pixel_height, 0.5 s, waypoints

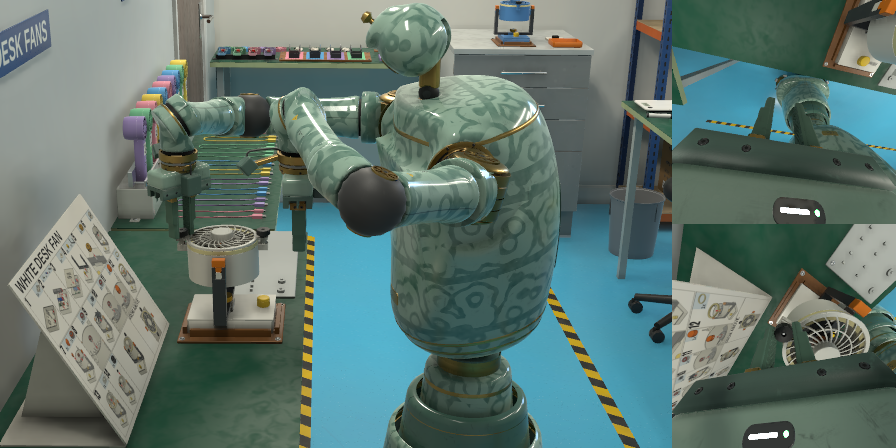R -280 621 1710, 0 100 0, 68 0 73, 24. L -54 565 1513, 1 100 1, 1 -1 100, 26. Base. Camera 807, 0 33 94, 100 -1 0

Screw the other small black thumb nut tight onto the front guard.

R181228186499620500477 L298239242 B500500500
